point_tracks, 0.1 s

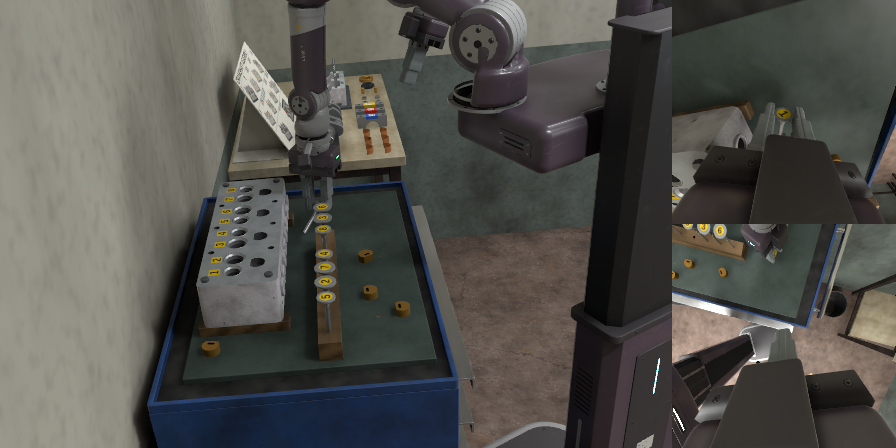R 146 -296 1471, -28 91 30, -45 -40 80, 0. L -36 -43 1490, 7 87 49, 94 11 -33, 27. Base. Camera 736, -8 -87 -48
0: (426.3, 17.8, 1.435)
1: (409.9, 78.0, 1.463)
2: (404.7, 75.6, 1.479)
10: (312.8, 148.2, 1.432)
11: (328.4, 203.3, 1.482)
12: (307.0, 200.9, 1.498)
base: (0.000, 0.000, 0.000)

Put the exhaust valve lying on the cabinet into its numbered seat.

0: (426.5, 17.8, 1.435)
1: (410.0, 78.0, 1.463)
2: (404.8, 75.6, 1.479)
10: (311.2, 141.5, 1.427)
11: (320.8, 196.3, 1.482)
12: (311.6, 195.4, 1.488)
